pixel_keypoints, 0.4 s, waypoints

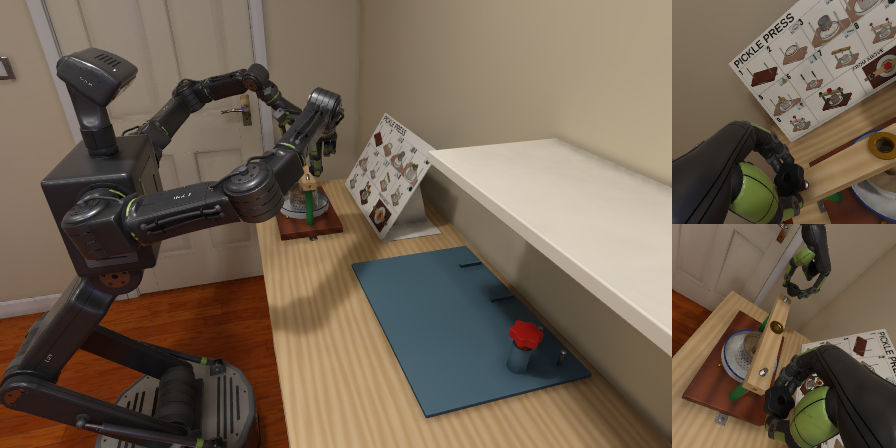R -52 -150 1083, -1 86 51, -10 -51 85, 31, tips 15 23 124, 24 70 125, 6 68 125, -10 43 56, -22 42 51. L -137 -281 1321, 0 87 50, -94 17 -28, 30, tips 15 -22 124, 24 -68 125, 6 -67 125, -10 -43 56, -22 -42 51. Base. Camera 637, -1 -87 -50

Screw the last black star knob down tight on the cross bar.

R469344538473410542469403528t501513497i499494499m500494498r500499500l500500500 L456316500452373501463371498t501485497i499508498m500506498r500501500l500500500 B500500500
